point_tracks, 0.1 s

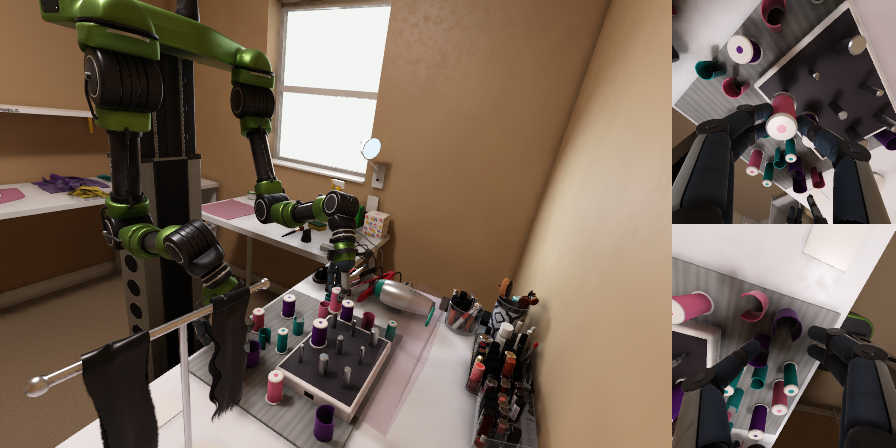R -251 257 678, -12 94 32, -99 -14 6, 52, tips 0 -35 145, 12 34 147, -12 34 147. L 5 186 816, -13 93 34, 28 36 -89, 23, tips 0 20 145, 12 -20 146, -12 -20 146. Base. Camera 593, 12 -94 -32
0: (223.1, 291.1, 0.640)
1: (238.6, 340.3, 0.676)
2: (207.8, 334.9, 0.681)
3: (0.000, -0.035, 0.145)
4: (0.012, 0.034, 0.147)
5: (-0.012, 0.034, 0.147)
10: (342.9, 251.9, 0.775)
11: (339.2, 296.4, 0.797)
12: (334.7, 287.5, 0.835)
13: (0.000, 0.020, 0.145)
14: (0.012, -0.020, 0.146)
15: (-0.012, -0.020, 0.146)
base: (0.000, 0.000, 0.000)

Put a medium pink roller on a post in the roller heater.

0: (222.5, 295.4, 0.644)
1: (238.1, 344.0, 0.680)
2: (207.1, 338.7, 0.685)
10: (343.1, 253.6, 0.776)
11: (338.2, 296.4, 0.804)
12: (335.3, 290.4, 0.829)
13: (0.000, 0.010, 0.141)
14: (0.012, -0.012, 0.144)
15: (-0.012, -0.012, 0.144)
